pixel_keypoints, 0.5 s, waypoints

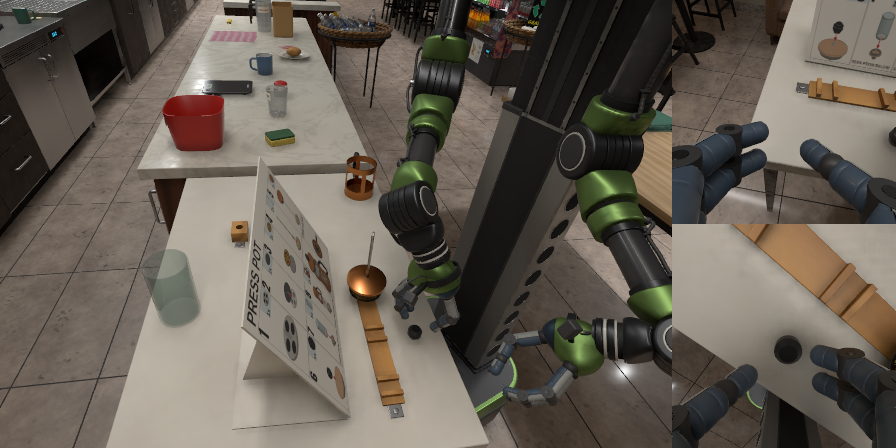R 163 177 718, -5 78 62, -79 -41 45, 40, tips 0 -29 145, 12 28 146, -12 28 146. L 271 248 599, -82 55 16, -25 -61 75, 24, tips 0 21 146, 12 -20 147, -12 -20 146. Base. Camera 642, 5 -78 -62

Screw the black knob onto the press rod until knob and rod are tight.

R591596546592672536565642545t500500499i500500500m500500500 L737675500659710503677752497t500500500i500500500m500500500 B500500500
